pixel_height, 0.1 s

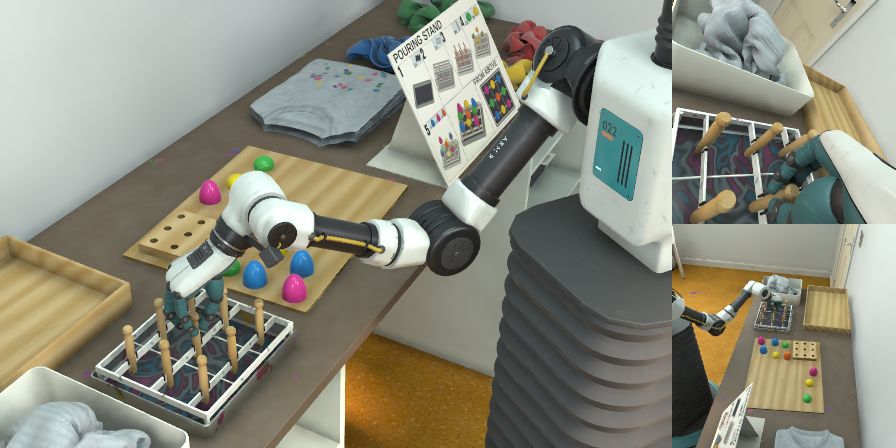R -210 938 1123, -6 100 2, -90 -5 -43, 3, tips 15 37 124, 24 53 125, 6 56 125, -10 43 56, -22 42 51. Base. Camera 1025, 0 56 83, 100 0 0

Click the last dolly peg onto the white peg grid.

R194322090500500500497t501514495i498493497m500492497r500500500l500500500 B500500500
